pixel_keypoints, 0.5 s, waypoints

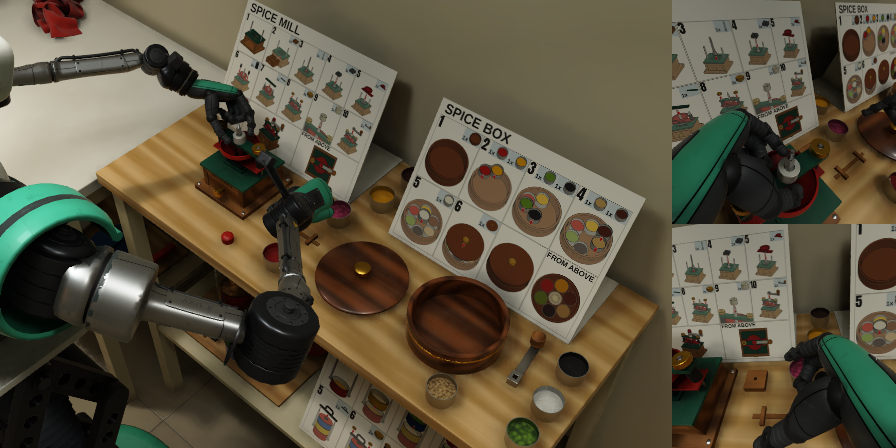R -77 -51 1575, -38 10 92, 82 -41 39, 65, tips 15 -6 125, 18 102 125, 6 45 87, -10 40 66, -21 39 59. L -201 -184 1678, 34 93 13, -88 36 -32, 21, tips 15 -22 124, 15 -72 125, 6 -43 74, -10 -40 66, -22 -39 60. Base. Camera 1231, 0 -69 -72

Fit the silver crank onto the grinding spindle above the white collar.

R482447500439474499479445501t500494499i497504499m500499487r500500500l500500500 L380277499390365499411354500t500500500i500501500m500500500r500500500l500500500 B500500500
